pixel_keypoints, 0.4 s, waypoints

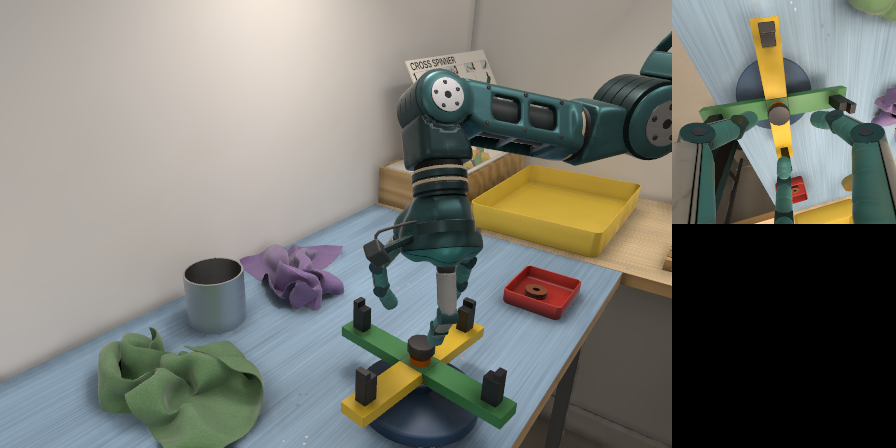R 110 103 632, -3 85 53, -12 -53 84, 70, tips 0 -43 153, 38 22 152, -37 21 152. Camera 487, 0 -92 -39

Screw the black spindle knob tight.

R600450472593620469589547479t500499500i500501500m500500500
